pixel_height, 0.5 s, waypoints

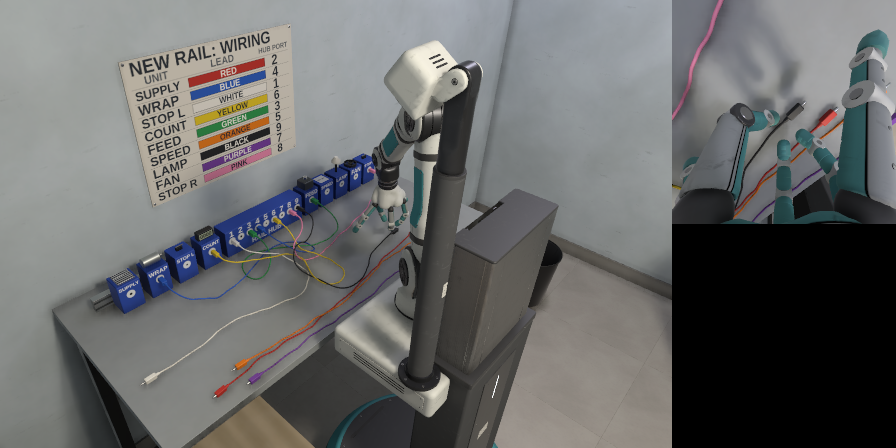R 177 918 1338, 11 99 12, 63 3 -77, 30, tips 0 -23 146, 107 -34 135, 14 19 147, -14 19 147, -112 -37 129. Base. Camera 969, 0 57 82, 100 -1 0

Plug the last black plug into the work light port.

R393229017500505500492t500503500i506498495m497496499r502497500l499500500 B500500500
